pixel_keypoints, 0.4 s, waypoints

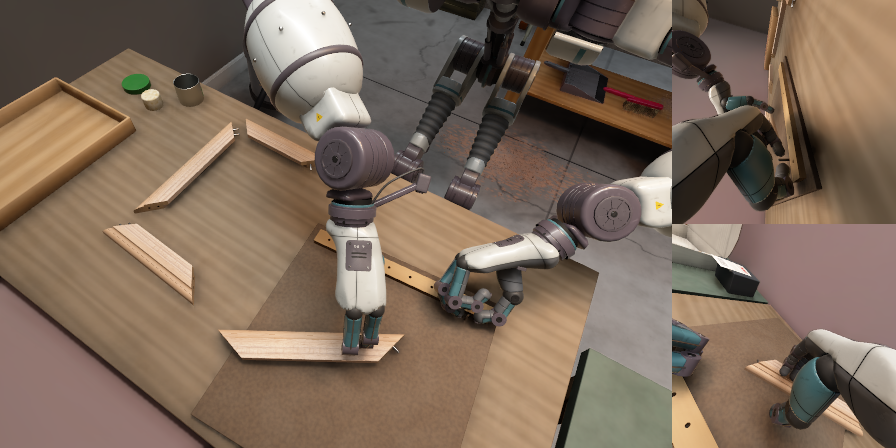R 35 146 622, -4 65 76, -2 76 -65, 51, tips 22 21 153, 30 92 154, 6 95 154. L 214 157 646, -25 95 19, 97 26 -1, 4, tips 24 -41 133, 27 -76 135, 9 -54 93. Base. Camera 640, 3 -56 -83

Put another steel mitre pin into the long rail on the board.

R524597543518615544518681550t499499500i500494500m499510504 L653542501635647502624642502t500494500i501508500m500500500 B500500500
